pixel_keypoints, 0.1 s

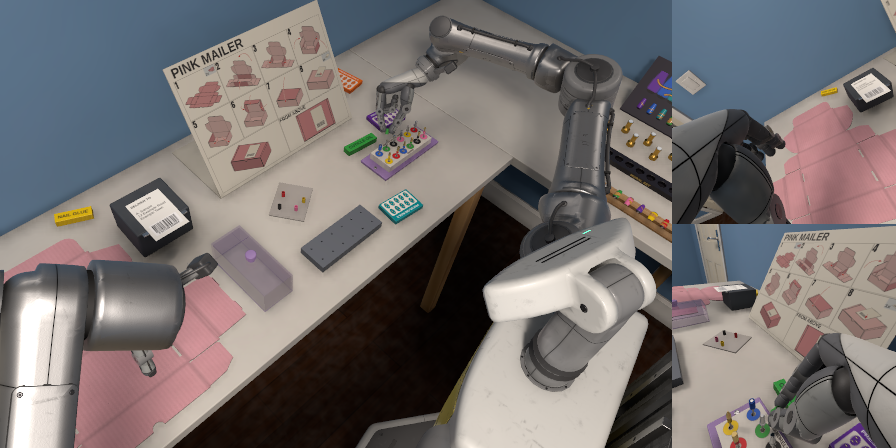R 124 -232 1342, -17 93 32, -98 -17 -2, 0, tips 17 41 135, 17 60 135, 7 49 68, -11 46 61. L -269 136 689, -7 62 78, 82 48 -30, 104, tips 9 10 133, 25 -112 135, 6 -113 135, -11 -113 131. Camera 977, 7 -62 -78

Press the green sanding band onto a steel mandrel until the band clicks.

R561279500t501508497i501491497m500500500r500500500 L254585500317705500247624500
